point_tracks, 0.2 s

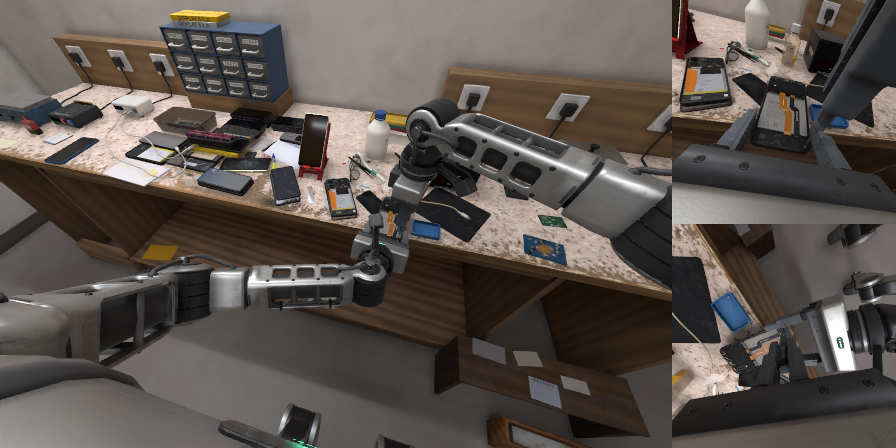R 144 -13 536, -1 67 74, -51 64 -57, 11. L 124 19 610, 33 -40 85, 93 28 -24, 74. Camera 508, 0 -66 -75
0: (416.9, 170.5, 0.446)
1: (405.6, 212.5, 0.545)
2: (400.2, 221.8, 0.527)
10: (376.8, 256.2, 0.508)
11: (405.9, 236.3, 0.599)
12: (367.7, 225.3, 0.622)

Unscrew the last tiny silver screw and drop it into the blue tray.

0: (416.8, 172.4, 0.448)
1: (404.0, 215.2, 0.544)
2: (401.7, 221.6, 0.532)
10: (376.8, 256.3, 0.508)
11: (403.8, 235.7, 0.600)
12: (369.7, 225.8, 0.620)
